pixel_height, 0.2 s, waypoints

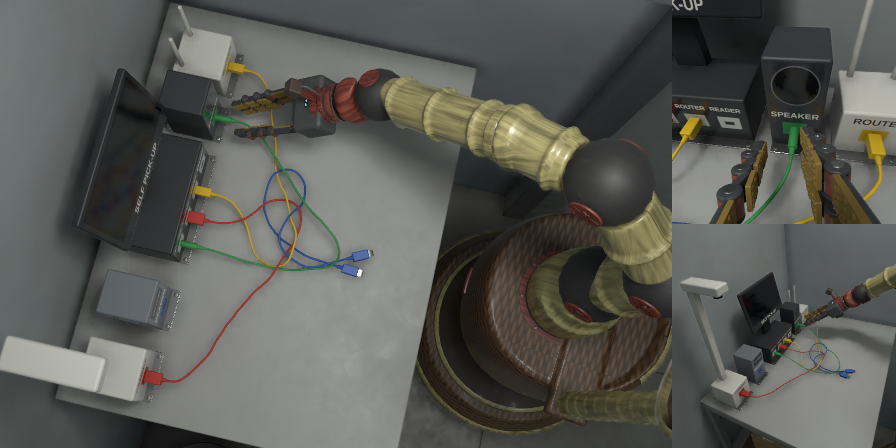R -152 1405 476, -82 57 5, 6 0 100, 34. Camera 1491, 0 98 20, 100 0 0

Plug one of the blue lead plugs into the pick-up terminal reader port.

R252120099501480497500
